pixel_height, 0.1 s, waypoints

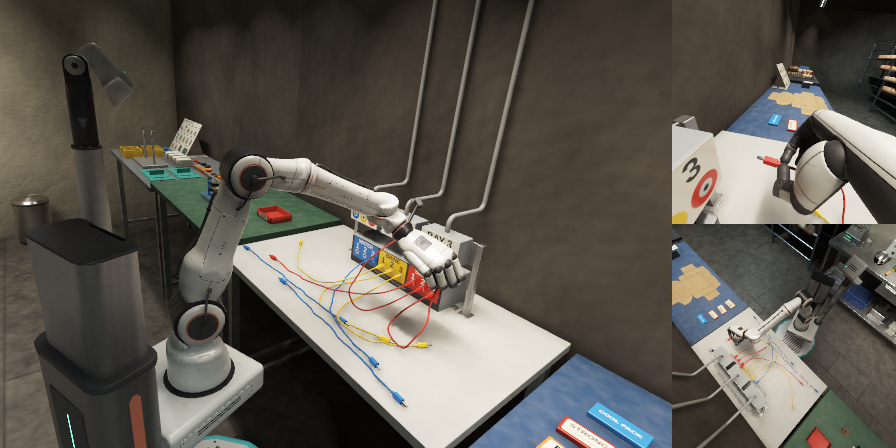R 370 520 971, 50 86 13, 50 -16 -85, 0, tips 25 56 155, 26 77 157, 9 62 101, -15 58 89, -31 56 81. Base. Camera 686, 3 35 94, 100 -9 0

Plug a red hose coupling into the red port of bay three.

R437265191497485498501t500504498i501495498m501501500r500500500l501500500 B500500500
